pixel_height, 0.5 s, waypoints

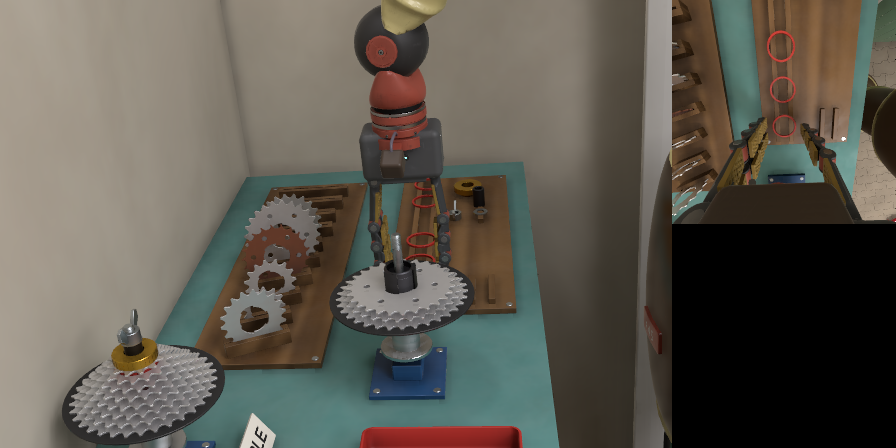R 33 534 986, 1 100 0, 99 -1 -13, 54. Base. Camera 577, -5 43 90, 99 12 0

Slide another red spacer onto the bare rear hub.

R414273027501500501500
